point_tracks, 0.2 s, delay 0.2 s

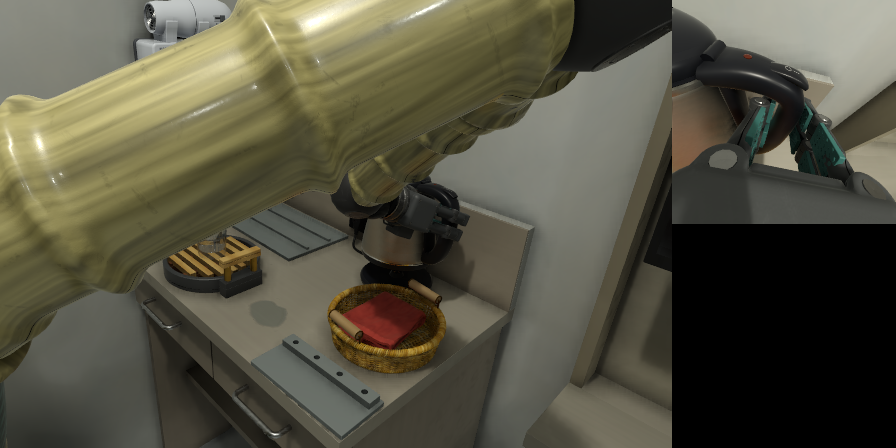R 205 -3 871, 74 21 64, 55 34 -76, 26. Base. Camera 528, 5 -91 -42
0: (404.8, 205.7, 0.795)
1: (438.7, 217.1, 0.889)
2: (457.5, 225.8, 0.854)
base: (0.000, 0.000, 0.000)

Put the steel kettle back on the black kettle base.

0: (405.2, 222.3, 0.806)
1: (442.9, 234.1, 0.891)
2: (450.9, 238.4, 0.876)
